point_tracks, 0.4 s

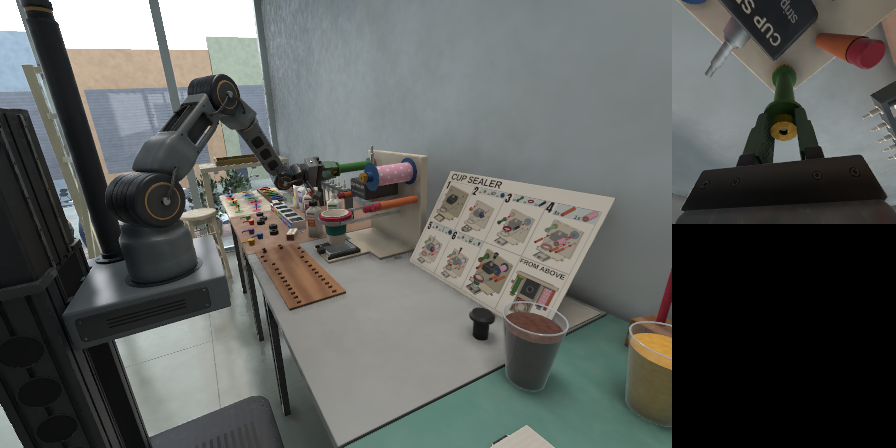R -13 -196 1140, 91 -19 37, -15 67 73, 28. Base. Camera 452, -7 -95 -32
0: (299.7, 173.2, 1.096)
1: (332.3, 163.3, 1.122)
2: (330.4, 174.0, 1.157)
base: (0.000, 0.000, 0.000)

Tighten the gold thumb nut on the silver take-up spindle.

0: (299.6, 173.3, 1.096)
1: (333.2, 167.9, 1.122)
2: (329.4, 169.6, 1.158)
